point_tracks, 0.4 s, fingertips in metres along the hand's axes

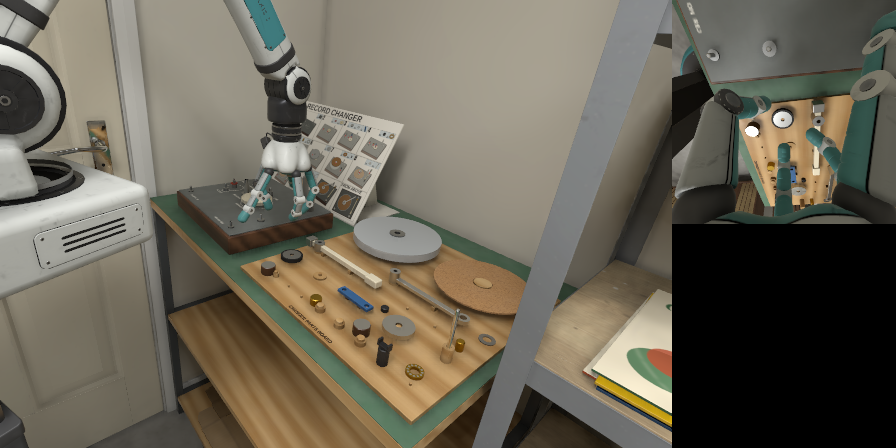R -111 -35 843, -8 90 42, 93 22 -29, 60, tips 0 -38 147, 113 -37 129, 22 31 147, -22 31 147, -107 -35 134. Base. Camera 436, 8 -91 -41
0: (285.2, 152.3, 0.793)
1: (267.4, 203.0, 0.855)
2: (300.4, 210.6, 0.832)
3 thumb: (0.000, -0.038, 0.147)
4 index: (0.113, -0.037, 0.129)
5 middle: (0.022, 0.031, 0.147)
6 ring: (-0.022, 0.031, 0.147)
7 little: (-0.107, -0.035, 0.134)
base: (0.000, 0.000, 0.000)

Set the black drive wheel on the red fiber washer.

0: (293.7, 185.0, 0.782)
1: (276.9, 233.0, 0.849)
2: (307.0, 244.1, 0.813)
4 index: (0.112, -0.036, 0.130)
7 little: (-0.110, -0.036, 0.132)
